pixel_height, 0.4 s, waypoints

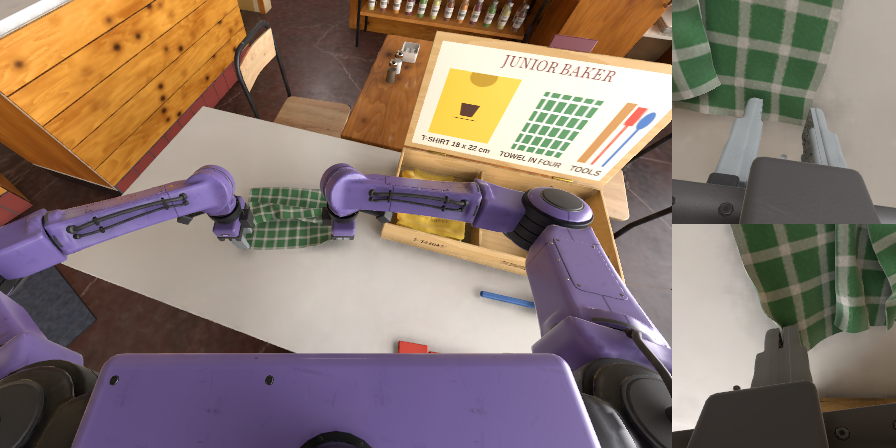R 16 591 309, 0 100 7, 0 -7 100, 2. L -241 611 308, 0 100 0, 0 0 -100, 34. Base. Head 0 60. Camera 639, 0 87 50, 100 0 0

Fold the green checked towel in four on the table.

R341233048500500500499 L245239013500500500500 B500500500 E500499
